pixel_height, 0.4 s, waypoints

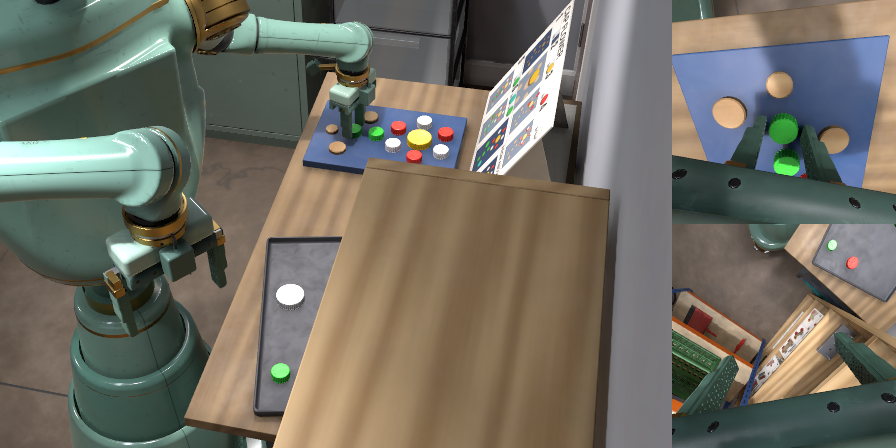R -215 870 771, 0 100 0, 80 0 61, 110. L -1 1307 1636, -1 100 0, 53 1 85, 40. Base. Camera 1348, -2 70 72, 100 3 0

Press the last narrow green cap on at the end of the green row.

R173298479500500500500 L347119081500501501511 B500500500
